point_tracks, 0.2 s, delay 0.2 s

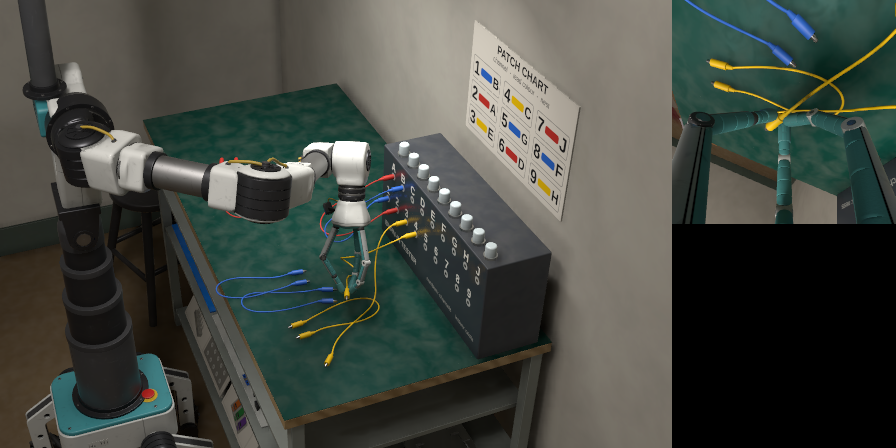R 30 144 2205, -2 98 21, 98 -2 17, 5, tips 0 -15 198, 3 4 196, -5 4 198. Base. Camera 1489, 0 -81 -59
0: (349.8, 235.2, 2.180)
1: (343.0, 287.9, 2.203)
2: (354.0, 287.6, 2.207)
3: (0.000, -0.015, 0.198)
4: (0.003, 0.004, 0.196)
5: (-0.005, 0.004, 0.198)
base: (0.000, 0.000, 0.000)

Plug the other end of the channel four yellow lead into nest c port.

0: (342.0, 208.6, 2.179)
1: (347.3, 261.9, 2.200)
2: (354.4, 258.9, 2.214)
3: (0.000, -0.005, 0.194)
4: (-0.005, -0.003, 0.191)
5: (0.010, -0.005, 0.191)
